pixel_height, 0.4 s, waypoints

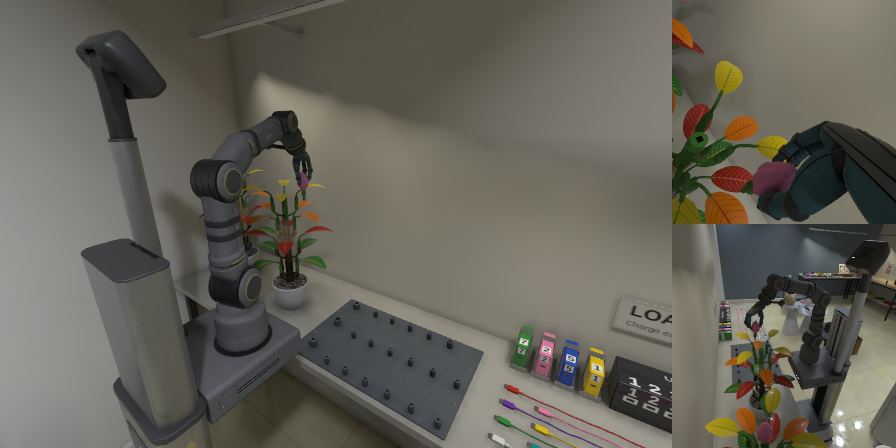R -115 215 1048, 1 100 0, 41 0 91, 29, tips 12 15 104, 20 57 105, 5 57 105. Base. Camera 715, -1 34 94, 100 2 0

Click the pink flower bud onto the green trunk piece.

R281168533500481500485t502514498i499493498m500494498 B500500500
